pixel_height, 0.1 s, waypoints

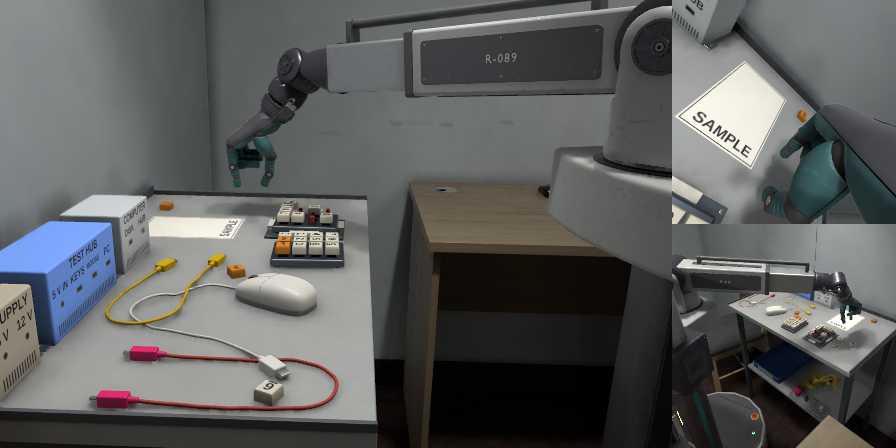R -160 273 1163, 7 99 10, -99 6 9, 19, tips 15 21 122, 15 74 123, 7 36 87, -8 32 78, -18 32 70. Base. Camera 350, 0 29 96, 100 -2 0

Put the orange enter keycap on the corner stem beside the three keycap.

R233178077499500501501t500500500i500500500m500499500r500500500l500500501 B500500500
